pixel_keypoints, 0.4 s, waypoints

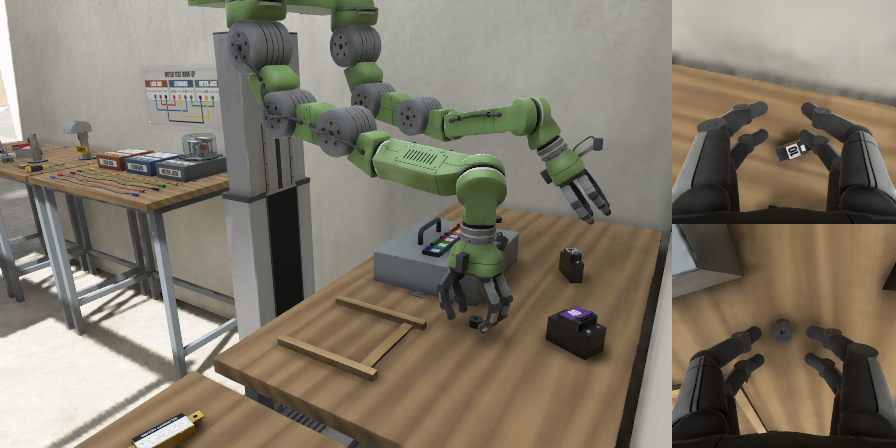R 251 168 899, 3 95 32, 67 22 -71, 49, tips 19 -32 147, 18 33 147, -18 33 147, -18 -33 147. L 567 -30 1062, 58 81 0, -43 31 -85, 36, tips 19 26 147, 18 -26 147, -18 -27 146, -18 26 147. Base. Camera 485, -4 -95 -32

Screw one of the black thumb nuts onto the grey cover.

R637554504626638490642648518t500517500i500482500m500484500r500518500 L725412500757483503757474497t500500500i500500500m500500500r500501500 B500500500
